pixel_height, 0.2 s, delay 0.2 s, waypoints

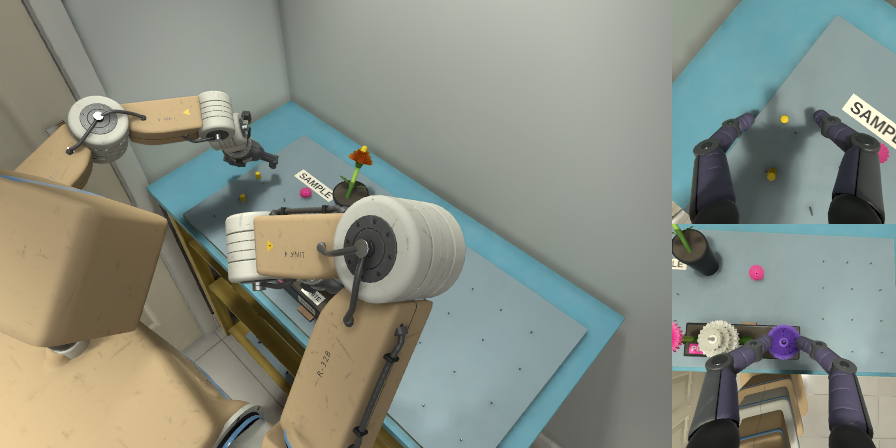R -1 720 456, 36 87 35, 69 0 -72, 26, tips 0 -21 146, 0 21 147. L -234 854 890, 5 87 50, 99 0 -11, 70, tips 0 43 147, 0 -43 147. Base. Camera 917, -3 78 63, 100 4 0

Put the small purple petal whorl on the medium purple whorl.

R352281194500502500485t500505499i500492498 L254163063500501500494t500494500i500506500 B500501501
